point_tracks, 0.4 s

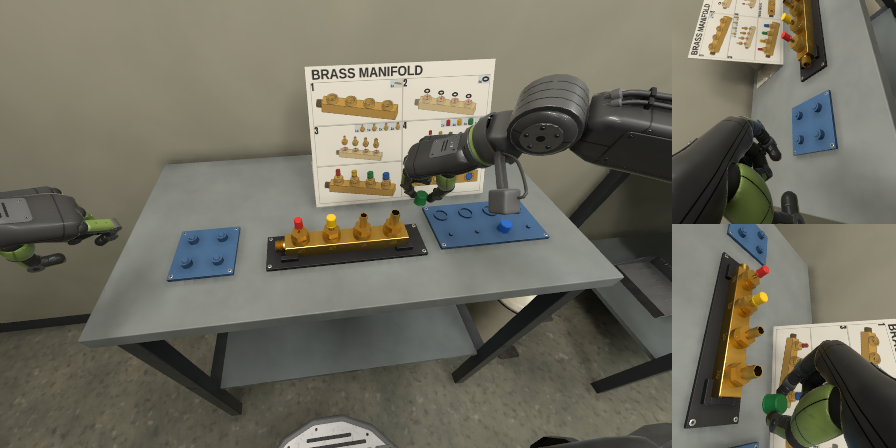R 154 -54 501, 14 40 90, -93 -27 26, 8, tips 15 30 124, 15 61 125, 7 45 63, -10 41 57, -22 41 51. L -368 40 406, -23 41 88, -80 44 -41, 22, tips 17 -21 106, 17 -73 107, 6 -43 74, -10 -40 66, -21 -39 60. Base. Head -7 47. Camera 1348, 0 -68 -74
0: (432.3, 150.9, 0.392)
1: (428.1, 195.3, 0.497)
2: (412.5, 191.5, 0.505)
3: (0.015, 0.030, 0.124)
4: (0.015, 0.061, 0.125)
5: (0.007, 0.045, 0.063)
6: (-0.010, 0.041, 0.057)
7: (-0.022, 0.041, 0.051)
10: (20.3, 214.4, 0.300)
11: (66.3, 257.4, 0.397)
12: (99.7, 243.6, 0.415)
13: (0.017, -0.021, 0.106)
14: (0.017, -0.073, 0.107)
15: (0.006, -0.043, 0.074)
16: (-0.010, -0.040, 0.066)
17: (-0.021, -0.039, 0.060)
base: (0.000, 0.000, 0.000)
head: (-0.122, 0.825)

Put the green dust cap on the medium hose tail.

0: (375.3, 158.5, 0.387)
1: (377.6, 200.2, 0.495)
2: (366.5, 198.3, 0.499)
3: (0.016, 0.041, 0.121)
4: (0.017, 0.051, 0.122)
6: (-0.010, 0.042, 0.056)
7: (-0.022, 0.042, 0.050)
10: (20.1, 214.7, 0.300)
11: (66.1, 257.6, 0.398)
12: (99.6, 243.8, 0.415)
head: (-0.123, 0.825)
